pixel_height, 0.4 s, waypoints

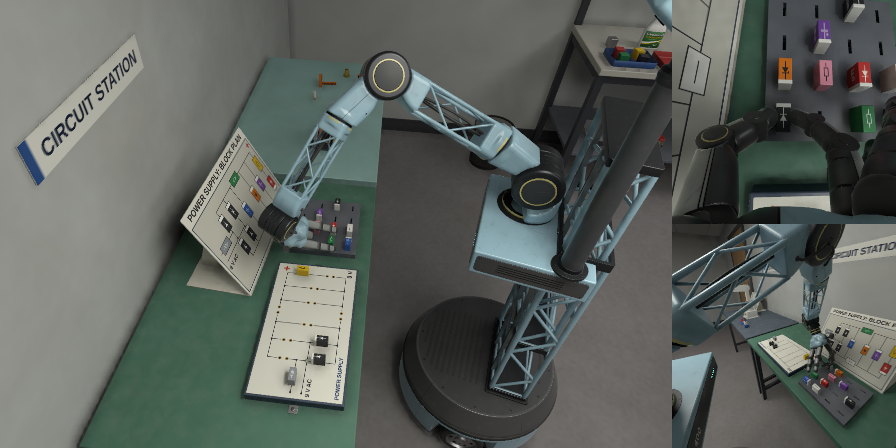R -103 1095 1065, 12 80 59, 99 -4 -14, 11, tips 0 -19 175, 30 120 161, 0 15 177, -30 120 161. Camera 1127, 2 70 72, 100 -2 0

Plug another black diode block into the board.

R296229074500496500489t500528485i500487509m500457473r500487509
